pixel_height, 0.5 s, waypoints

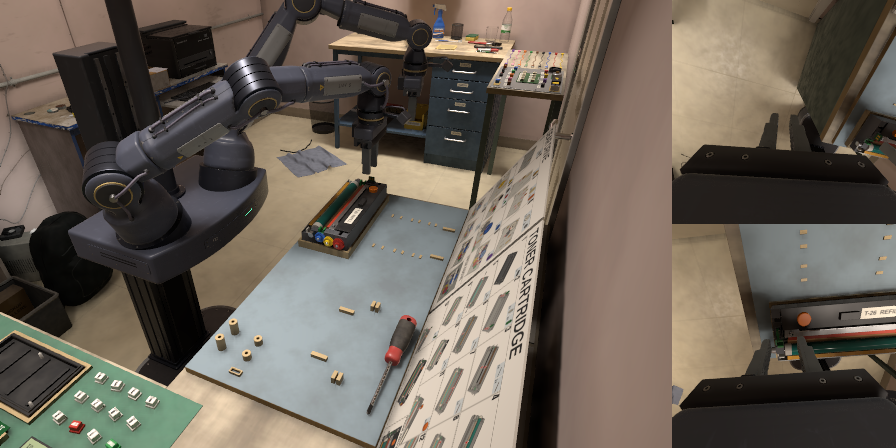R 77 513 1045, 0 100 0, -42 0 -91, 37. L 213 461 1269, 0 100 0, -25 0 -97, 16. Base. Camera 636, -1 55 83, 100 2 0

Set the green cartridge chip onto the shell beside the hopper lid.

R347156187500500500553 L411114175500500500500
